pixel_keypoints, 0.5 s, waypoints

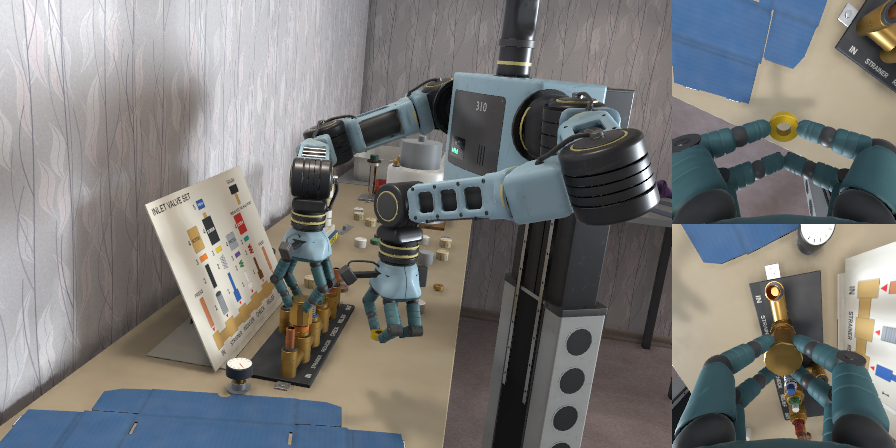R -60 134 1154, -9 96 26, -92 -17 35, 17, tips 19 -17 130, 19 16 130, -19 14 129, -19 -15 129. L 83 183 1012, -8 96 26, -28 -27 92, 21, tips 19 18 109, 19 -19 109, -19 -7 109, -19 7 109. Base. Camera 1348, 7 -96 -25

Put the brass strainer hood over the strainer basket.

R470519502472616507459615496t498522490i504464476m504466477r504534478 L559565500549668494554679507t500499499i500503498m500502499r500498499
